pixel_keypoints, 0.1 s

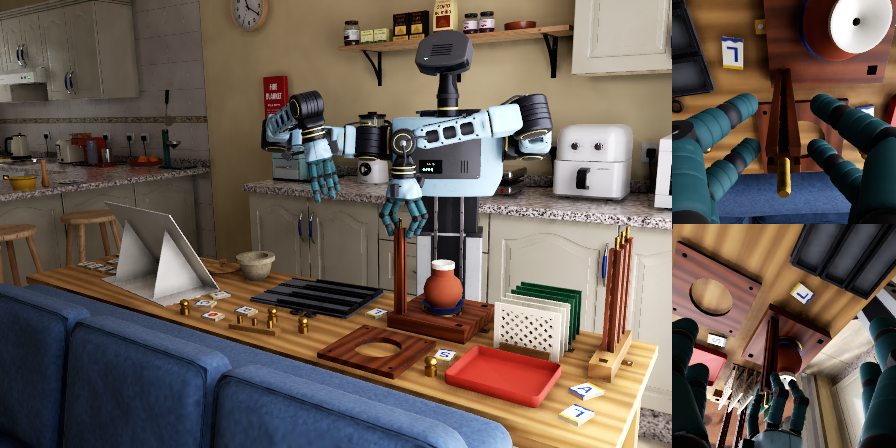R -21 -81 1469, 23 96 18, 10 -20 97, 112, tips 19 -66 131, 19 66 131, -19 66 131, -19 -66 131. L 170 17 1454, 3 98 21, 78 11 -62, 34, tips 18 25 131, 19 -25 131, -19 -26 131, -19 26 131. Base. Camera 556, -2 -98 -20

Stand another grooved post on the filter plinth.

R479382500t500500500i500500500r500500500 L566416494577488493556485496t500500500i500499500m500499500r500501500
